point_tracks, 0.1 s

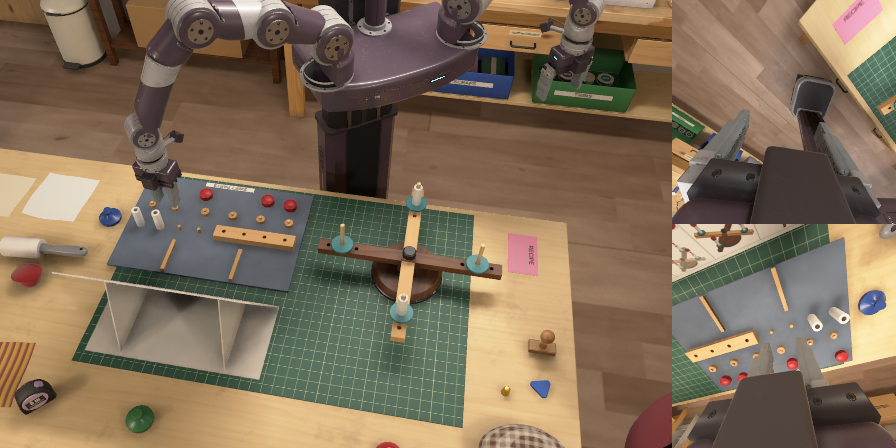R -414 -64 1513, 3 62 78, -95 -23 21, 35. L 556 -338 1539, 1 62 78, -91 33 -25, 94. Base. Camera 1311, -1 -62 -78
0: (153.5, 162.7, 1.419)
1: (176.1, 199.4, 1.507)
2: (156.0, 194.5, 1.519)
10: (572.4, 46.8, 1.445)
11: (539.3, 93.8, 1.524)
12: (576.7, 81.4, 1.553)
base: (0.000, 0.000, 0.000)

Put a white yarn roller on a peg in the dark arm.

0: (138.9, 161.0, 1.451)
1: (162.0, 196.3, 1.540)
2: (141.4, 192.9, 1.549)
10: (572.2, 46.8, 1.445)
11: (539.1, 93.8, 1.524)
12: (576.5, 81.3, 1.553)
